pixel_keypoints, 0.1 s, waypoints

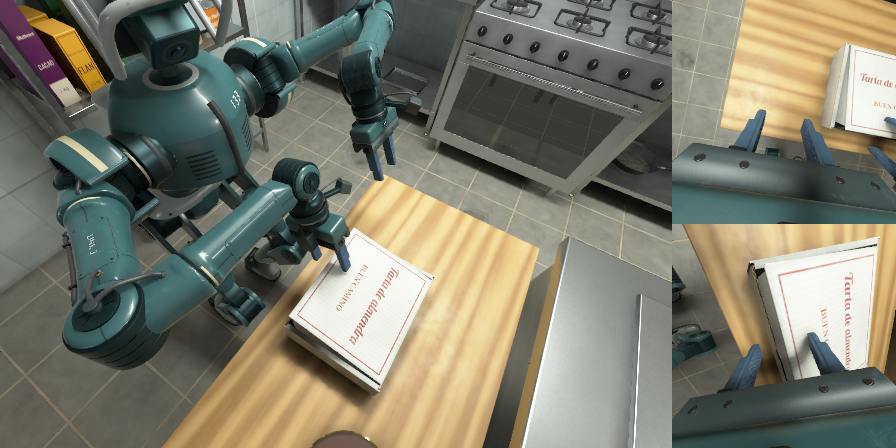R -11 73 635, 25 70 67, 81 23 -55, 64. L 109 -127 684, 31 71 63, -55 68 -49, 50. Base. Camera 1458, 5 -57 -82

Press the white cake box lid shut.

R474493526475543525508563522 L535340499 B500500500
